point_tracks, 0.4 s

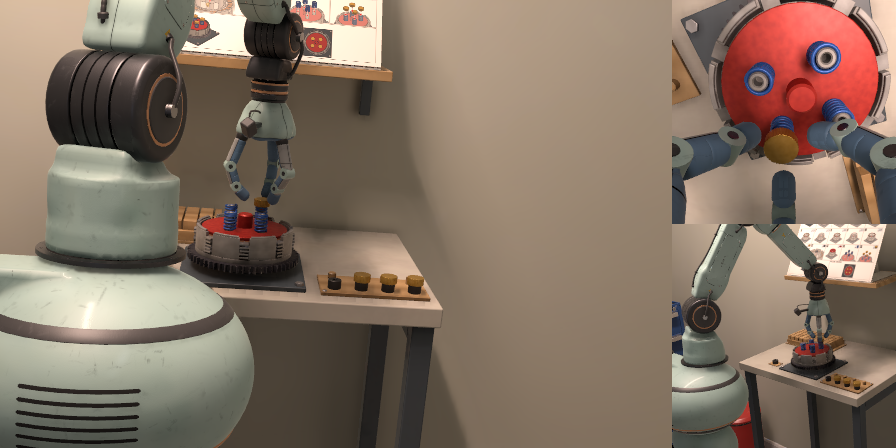R -120 -51 1456, -10 97 23, -72 -23 66, 37, tips 0 -27 146, 23 14 146, -23 13 147. Base. Camera 431, 9 -97 -24
0: (266.3, 117.5, 1.428)
1: (272.4, 195.2, 1.437)
2: (248.8, 188.0, 1.475)
3: (0.000, -0.027, 0.146)
4: (0.023, 0.014, 0.146)
5: (-0.023, 0.013, 0.147)
base: (0.000, 0.000, 0.000)

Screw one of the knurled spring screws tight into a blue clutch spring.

0: (266.0, 118.8, 1.428)
1: (276.6, 193.5, 1.462)
2: (244.3, 192.0, 1.451)
3: (0.000, -0.024, 0.146)
4: (0.021, 0.012, 0.146)
5: (-0.020, 0.012, 0.145)
